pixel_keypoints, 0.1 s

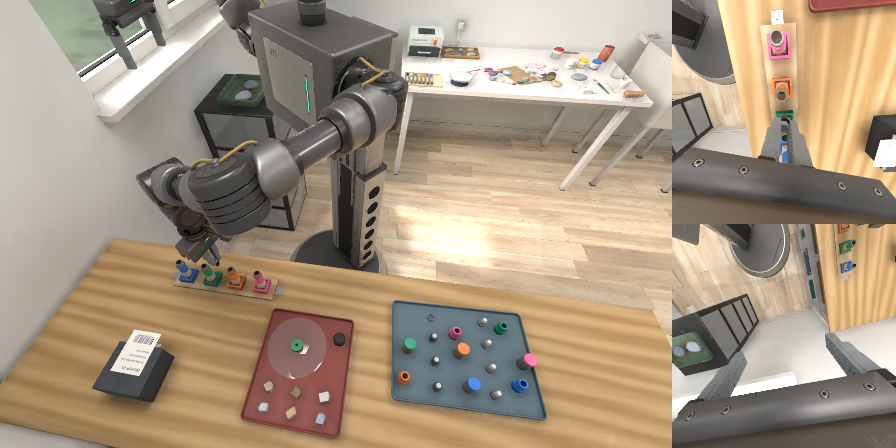R -462 -419 728, -5 58 82, -23 79 -57, 110. L -337 96 827, 2 63 78, -45 70 -55, 10. Base. Camera 1646, -2 -63 -78

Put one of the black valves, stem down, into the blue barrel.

R284154500325224500294261500 L339505506355550508361541502 B500500500
